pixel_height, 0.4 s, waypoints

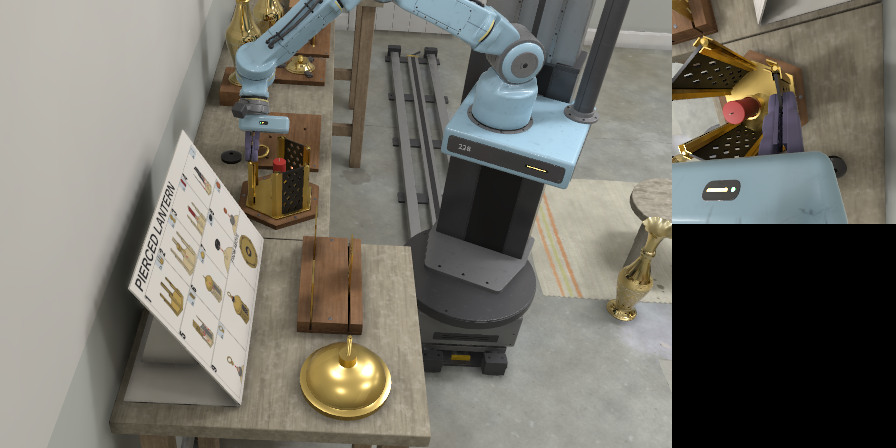R -131 866 1273, -1 79 -62, -100 0 1, 2. Base. Camera 986, 4 63 77, 100 -6 0

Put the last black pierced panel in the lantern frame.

R250157114500501500498 B500500500
